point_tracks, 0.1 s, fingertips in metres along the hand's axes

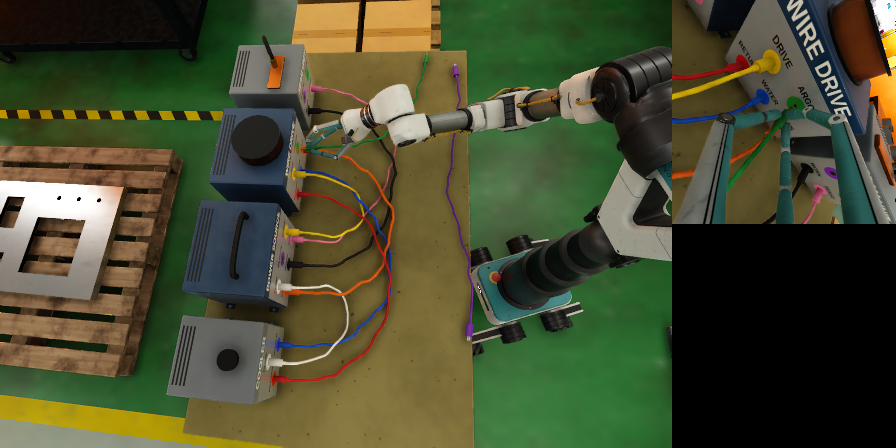R -68 -223 1111, -73 23 65, -32 -95 -2, 10, tips 0 -11 199, 8 4 198, -11 10 200. Base. Camera 1089, -12 -32 -94
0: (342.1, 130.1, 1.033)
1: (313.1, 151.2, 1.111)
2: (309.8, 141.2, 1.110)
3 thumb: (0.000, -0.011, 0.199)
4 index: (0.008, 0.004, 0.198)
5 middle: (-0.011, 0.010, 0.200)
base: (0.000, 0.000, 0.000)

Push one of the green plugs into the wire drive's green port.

0: (342.0, 130.1, 1.033)
1: (312.6, 149.5, 1.111)
2: (310.4, 142.9, 1.111)
3 thumb: (0.000, -0.008, 0.198)
4 index: (0.007, 0.004, 0.198)
5 middle: (-0.007, 0.006, 0.198)
